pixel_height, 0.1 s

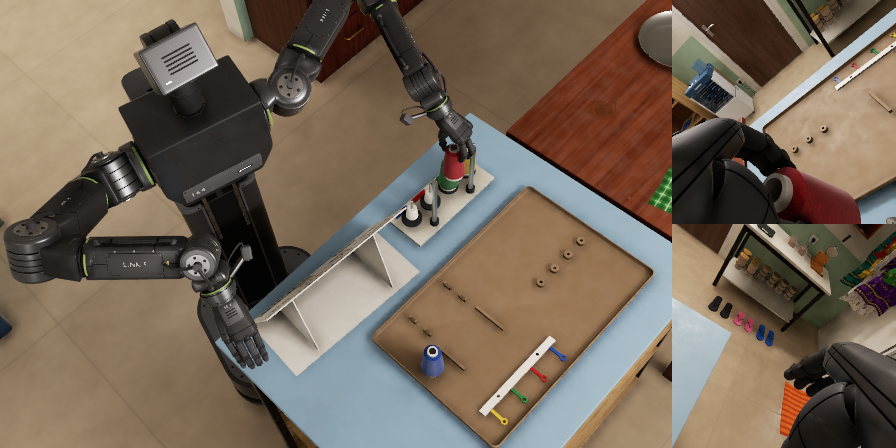R -298 1293 573, 0 100 0, 49 0 -87, 81, tips 13 -10 103, 18 89 104, 3 90 105, -11 90 102, -24 88 86. L 128 1463 1102, 1 100 -1, -79 1 61, 36, tips 12 -13 104, 20 -62 105, 5 -62 105, -8 -36 47, -18 -35 43. Base. Camera 1763, -9 84 53, 99 11 0

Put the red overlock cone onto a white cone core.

R250337470 L434147278501501501486t501482497i499510498m500509498r500500500l500500500 B500500500
